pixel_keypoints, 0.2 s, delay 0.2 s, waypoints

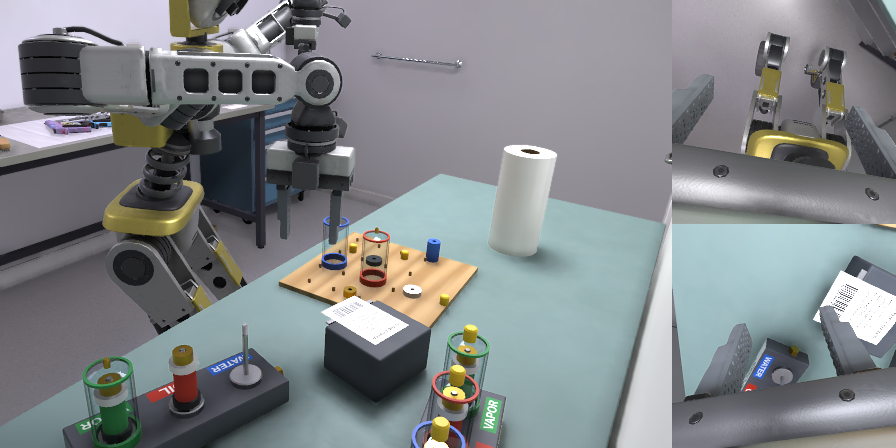R -37 11 759, -5 92 39, 99 10 -13, 58. L -70 -326 1231, -4 92 39, 0 39 -92, 110. Base. Camera 476, 5 -92 -39

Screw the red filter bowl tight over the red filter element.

R516382605488498579535491620 L470202500467292500470279500 B500500500
